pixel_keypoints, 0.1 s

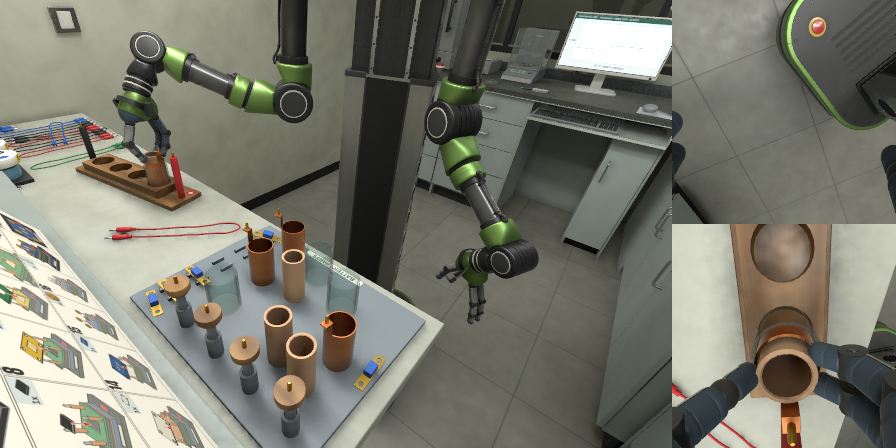R -473 -180 873, -4 82 57, 43 -50 75, 32, tips 0 -24 146, 12 24 147, -12 25 146. L 328 194 931, -11 74 67, -41 -64 65, 126, tips 0 75 145, 12 -74 147, -12 -74 147. Base. Camera 1337, 6 -83 -56

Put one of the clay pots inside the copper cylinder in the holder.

R302323501310399508322391495t500513497i500489497m500489497 L635562500602575500636637500 B500500500
